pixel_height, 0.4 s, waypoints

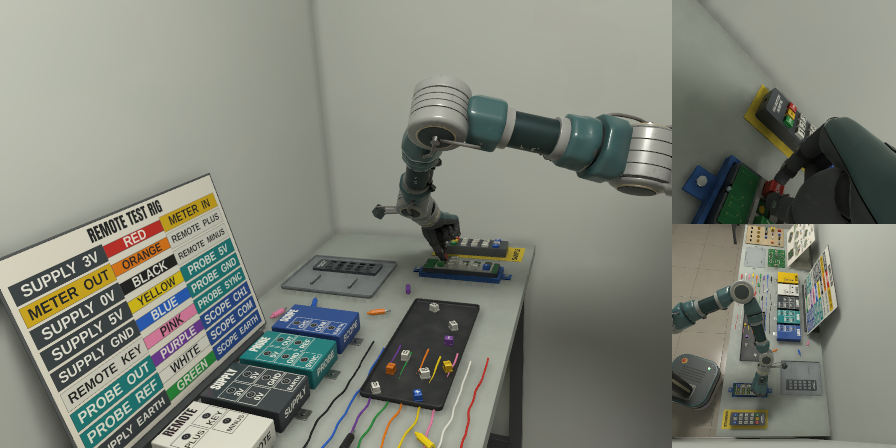R 215 516 1240, 24 97 3, 43 -13 89, 0, tips 15 36 124, 16 59 126, 6 45 63, -10 42 56, -22 42 51. Base. Camera 561, -3 32 95, 100 10 0

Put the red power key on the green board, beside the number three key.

R441253042500500500499t502513496i502488495m500500500r500500500l500500500 B500500500
